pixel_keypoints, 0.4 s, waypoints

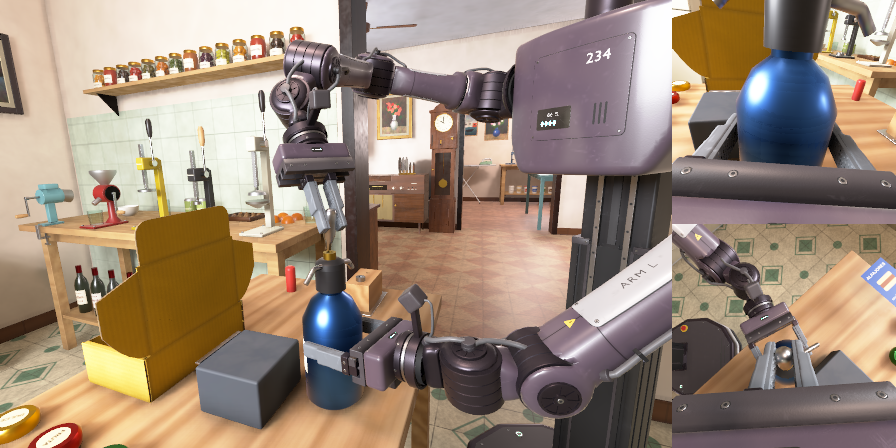R -7 -2 479, 29 91 -31, -88 12 -46, 16. L -4 173 522, -78 -1 62, 61 -17 77, 90. Base. Camera 1126, -4 -98 -19

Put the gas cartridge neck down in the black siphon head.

R474393499501499491489501506 L566693500514646493475687508 B500500500
